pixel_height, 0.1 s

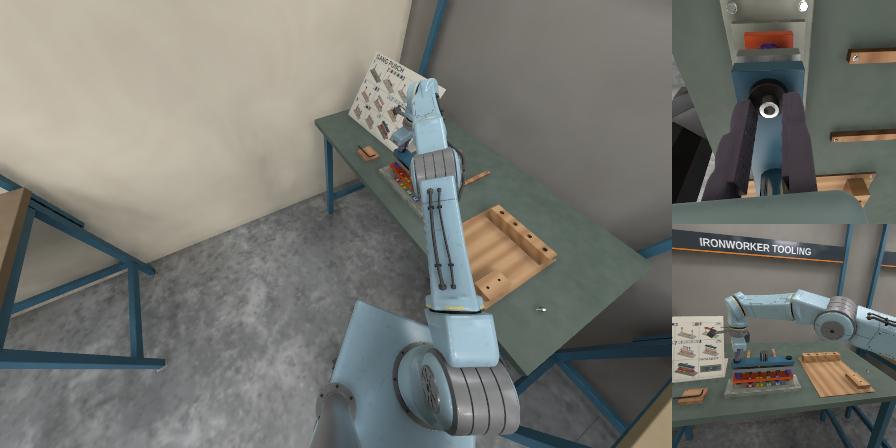R 263 550 716, 1 99 11, 76 -8 64, 20. Camera 699, 0 84 54, 100 0 0

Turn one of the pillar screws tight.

R403143150500449494500
